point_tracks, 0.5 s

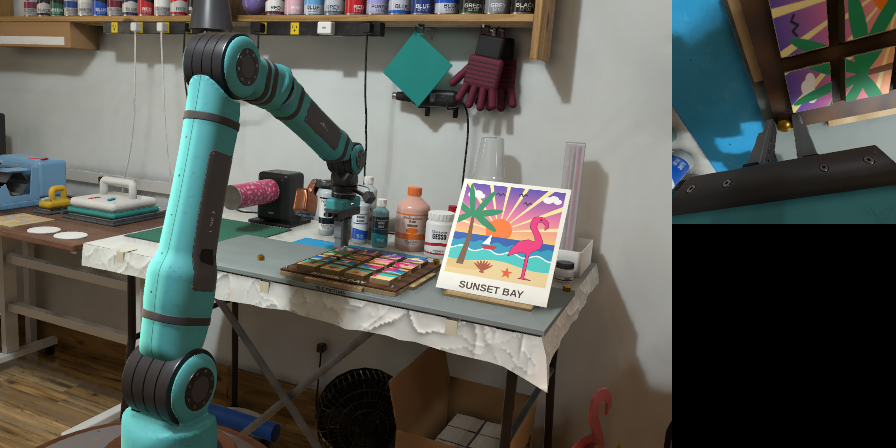R 15 49 1822, -5 98 19, -47 15 -87, 24. Camera 440, 5 -98 -19
0: (342.8, 196.6, 1.798)
1: (344.3, 240.2, 1.841)
2: (336.6, 243.1, 1.803)

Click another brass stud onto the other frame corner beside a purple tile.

0: (343.0, 191.6, 1.797)
1: (342.5, 236.2, 1.828)
2: (338.9, 237.4, 1.811)
